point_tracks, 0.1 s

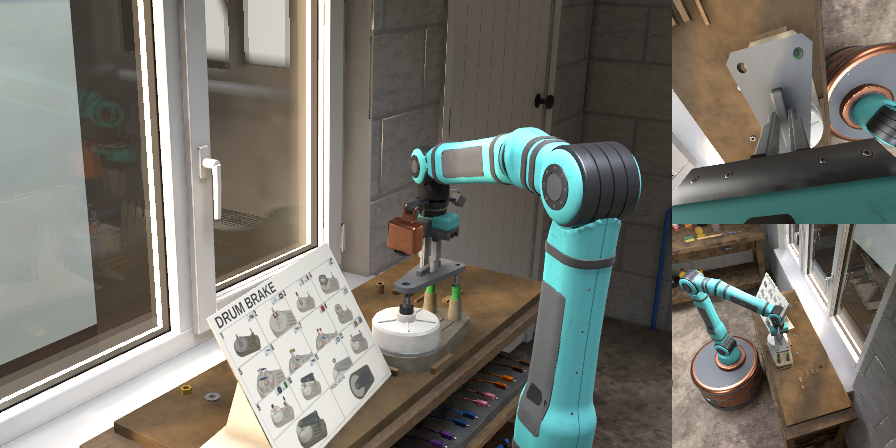R 202 89 1857, -1 95 31, 81 19 -55, 14. Base. Camera 1564, 1 -95 -31
0: (430.8, 211.3, 1.820)
1: (421.5, 262.5, 1.866)
2: (435.0, 265.9, 1.848)
base: (0.000, 0.000, 0.000)

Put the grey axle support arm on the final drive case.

0: (431.1, 211.3, 1.819)
1: (424.5, 263.2, 1.862)
2: (432.6, 265.1, 1.851)
